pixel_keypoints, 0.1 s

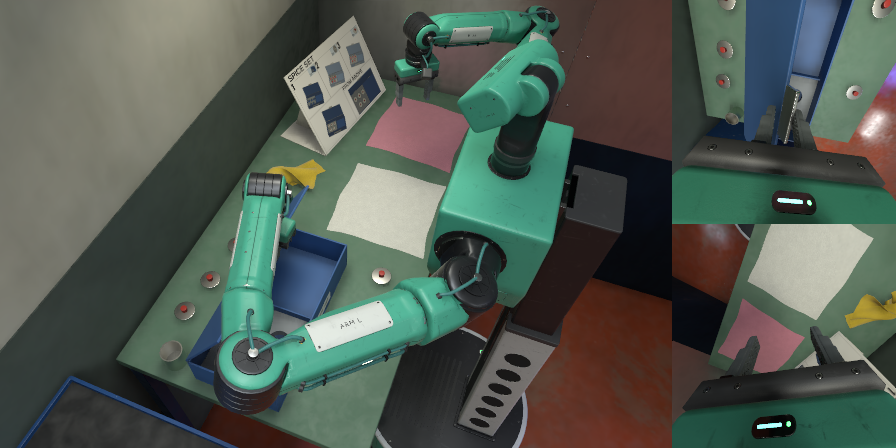R 216 -353 1496, 2 63 78, -95 25 -18, 73. L -150 63 1194, -7 60 80, 93 33 -17, 24. Base. Camera 2135, -1 -62 -78

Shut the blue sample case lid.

R580256500 L438500504449553504429541504 B500500500
